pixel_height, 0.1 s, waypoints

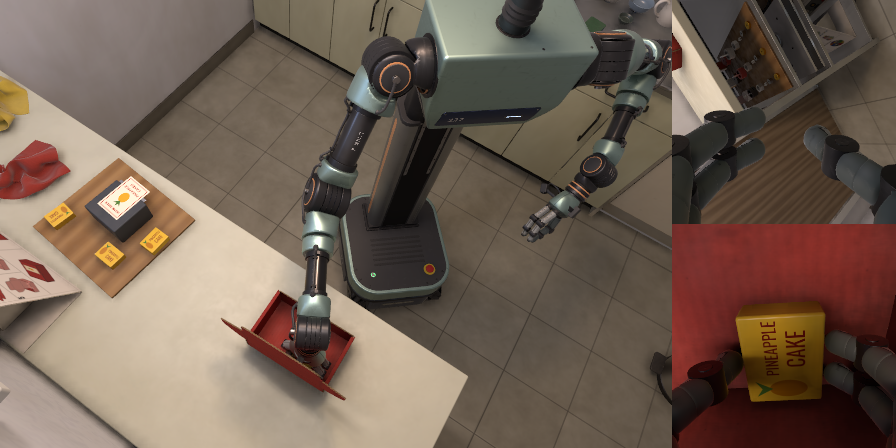R 14 1222 200, -6 99 -9, 86 0 -51, 53, tips 0 -36 145, 12 35 147, -12 34 146. L 632 1140 533, -56 64 -53, 70 70 10, 25, tips 0 22 145, 12 -20 147, -12 -20 147. Base. Camera 1244, 7 90 43, 100 -8 0

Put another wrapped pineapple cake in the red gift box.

R303359036500500500501t500500500i500500500m500500500 L531235104501500500499t500501500i500500500m500500500 B500500500
